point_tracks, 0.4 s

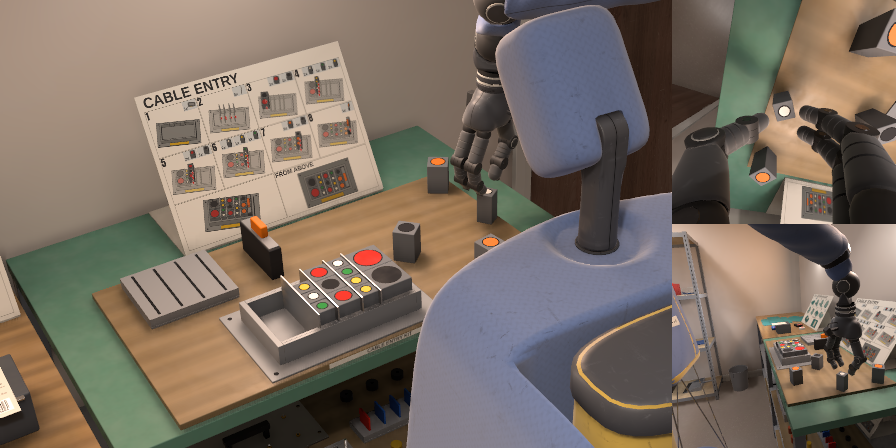R 268 -86 1985, -1 85 53, -69 37 -62, 38, tips 0 -31 176, 15 29 178, -15 29 178. Camera 1972, -7 -85 -53
0: (489.3, 115.2, 1.922)
1: (493.4, 169.7, 2.003)
2: (473.7, 180.9, 1.967)
3: (0.000, -0.031, 0.176)
4: (0.015, 0.029, 0.178)
5: (-0.015, 0.029, 0.178)

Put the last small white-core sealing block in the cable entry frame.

0: (490.1, 127.1, 1.932)
1: (494.2, 180.9, 2.014)
2: (474.5, 192.2, 1.977)
3: (0.000, -0.032, 0.176)
